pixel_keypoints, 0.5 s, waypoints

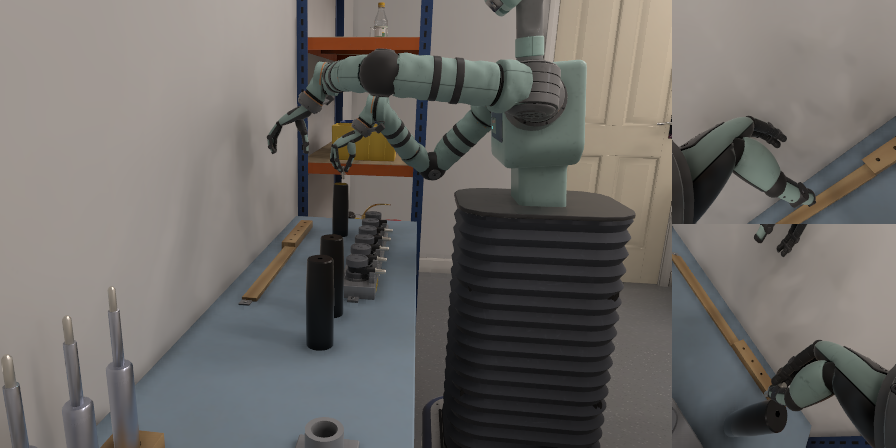R 20 -163 1557, -3 97 25, -100 -1 -7, 3, tips 13 30 104, 17 44 105, 4 46 106. L -119 -194 1366, -1 97 25, 100 2 -3, 70, tips 13 2 105, 18 -80 105, 4 -81 106. Base. Camera 451, 1 -97 -25

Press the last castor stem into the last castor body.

R540387499533444515530444513t500505499i500499499m500496498 L453316500472387500434387500t500500500i500500500m500500500 B500500500
